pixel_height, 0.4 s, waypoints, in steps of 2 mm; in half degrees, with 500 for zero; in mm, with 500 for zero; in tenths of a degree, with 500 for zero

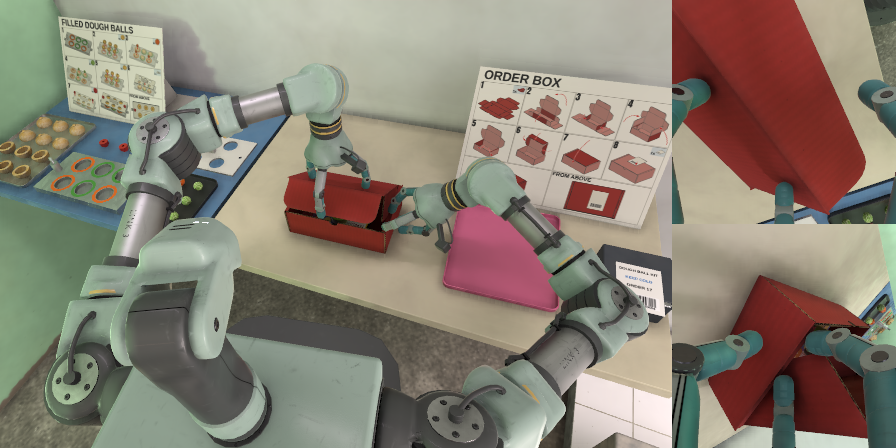R 71 714 611, -68 69 24, -65 -72 23, 40, tips 0 -28 146, 24 14 146, -24 14 146. L -60 633 643, -1 100 -2, -33 -2 -94, 124, tips 0 70 147, 61 -34 147, -60 -35 147. Base. Camera 1593, -6 76 65, 100 8 0

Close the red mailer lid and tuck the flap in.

R395226430498500496485t500500500i498482496m498486498 L334186476492500503475t500487500i488506500m512507500 B500500500
